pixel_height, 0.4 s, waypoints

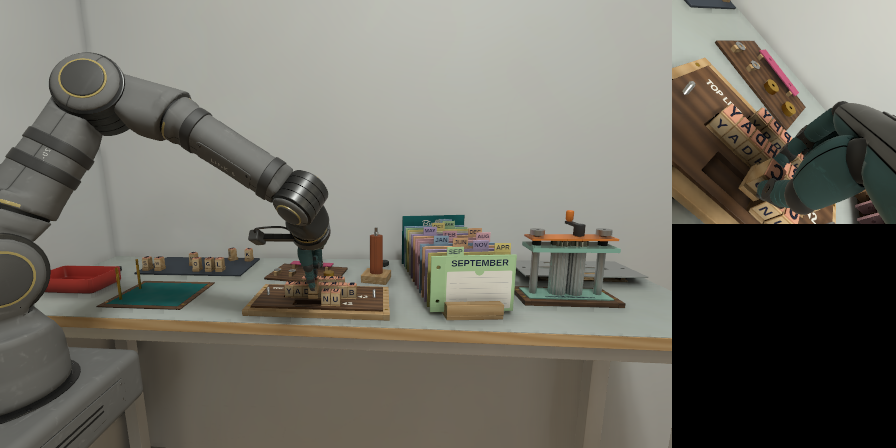R -49 229 654, 2 99 15, 11 -15 98, 6, tips 12 27 105, 13 53 105, 6 37 54. Base. Camera 292, 0 18 98, 100 2 0

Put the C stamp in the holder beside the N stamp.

R313283055502500499494t500508498i501492498m500500500 B500499500
